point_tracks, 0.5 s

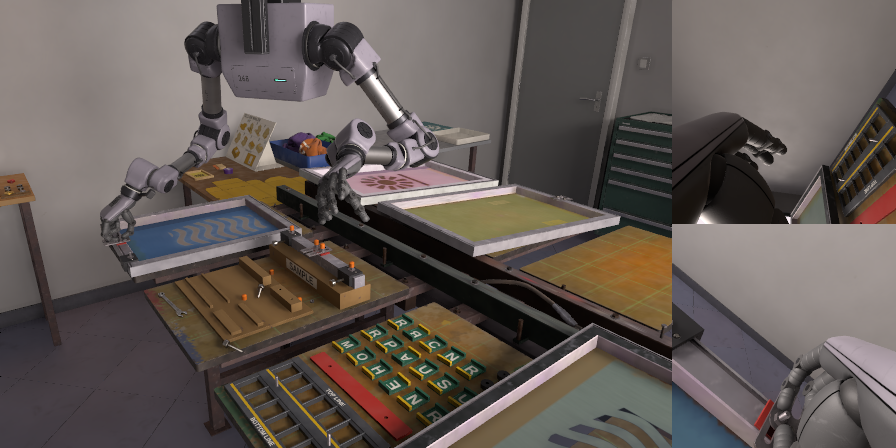R -662 51 1605, 1 93 37, -79 23 -57, 4, tips 14 32 108, 22 59 109, 5 43 67, -11 40 59, -27 38 54. L 20 -16 1098, 29 91 -30, 71 0 70, 96, tips 15 12 123, 26 -105 124, 5 -106 125, -16 -106 122, -40 -102 103. Base. Camera 668, 0 -93 -36
0: (112.2, 202.6, 1.561)
1: (122.7, 238.6, 1.612)
2: (114.8, 240.6, 1.599)
3: (0.014, 0.032, 0.108)
4: (0.022, 0.059, 0.109)
5: (0.005, 0.043, 0.067)
6: (-0.011, 0.040, 0.059)
7: (-0.027, 0.038, 0.054)
10: (327.8, 165.3, 1.134)
11: (363.1, 215.7, 1.138)
12: (324.1, 215.2, 1.057)
13: (0.015, 0.012, 0.123)
14: (0.026, -0.105, 0.124)
15: (0.005, -0.106, 0.125)
16: (-0.016, -0.106, 0.122)
17: (-0.040, -0.102, 0.103)
base: (0.000, 0.000, 0.000)

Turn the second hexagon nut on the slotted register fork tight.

0: (111.8, 202.5, 1.558)
1: (120.6, 238.1, 1.613)
2: (116.0, 241.1, 1.591)
3: (0.015, 0.033, 0.108)
5: (0.005, 0.044, 0.073)
6: (-0.011, 0.040, 0.065)
7: (-0.027, 0.038, 0.059)
10: (327.7, 165.3, 1.134)
11: (363.1, 215.7, 1.138)
12: (324.1, 215.2, 1.057)
